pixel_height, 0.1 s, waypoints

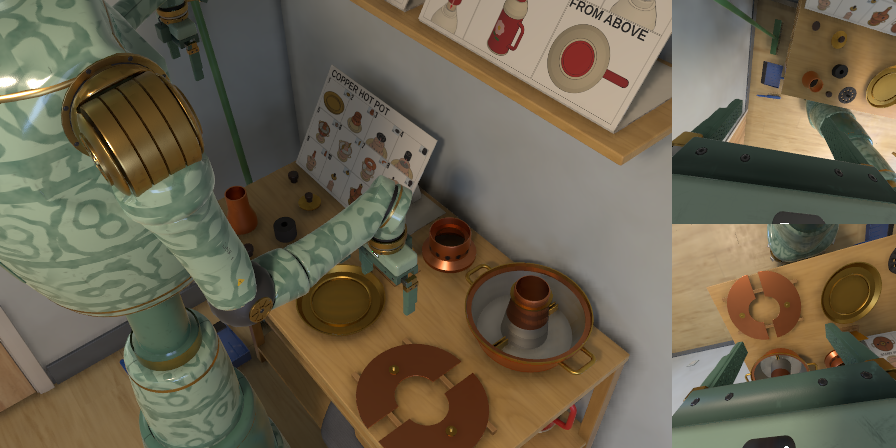R 22 990 800, 0 100 0, -58 0 81, 110. L -411 884 1404, 0 100 0, 58 0 -81, 110. Base. Camera 1309, -5 72 70, 100 7 0

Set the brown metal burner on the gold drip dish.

R386286319 L194080393 B500501500
